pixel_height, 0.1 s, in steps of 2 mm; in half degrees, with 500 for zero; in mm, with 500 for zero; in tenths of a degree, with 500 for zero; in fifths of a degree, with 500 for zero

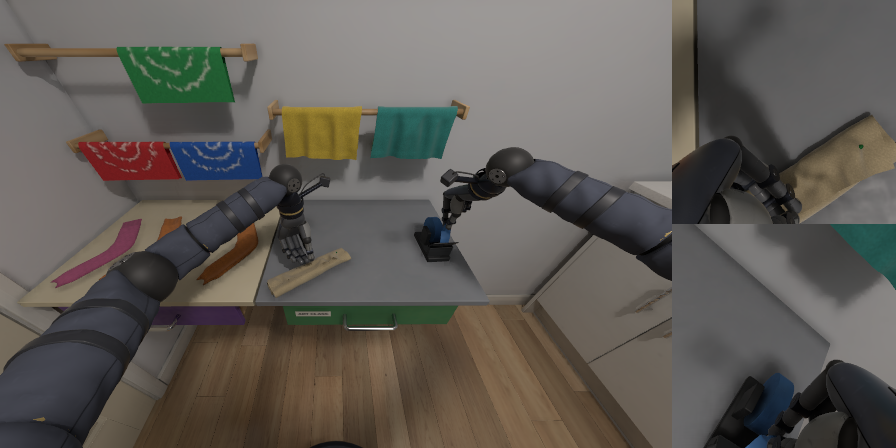R 309 389 483, 0 99 -10, -6 10 99, 0, tips 14 41 125, 18 51 126, 6 45 63, -10 43 56, -22 41 51. L -71 456 421, 38 76 -53, 43 -65 -62, 0, tips 14 -43 123, 21 -52 126, 4 -51 124, -12 -51 122, -28 -53 109. Base. Head 0 39. Camera 1320, 0 63 78, 100 0 0

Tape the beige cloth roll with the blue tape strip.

R447221467498500500500t502519492i501481491m500500500r500500500l500500500 L309255432500500500501t500498499i500503499m500501501r500500500l500500500 B500500500
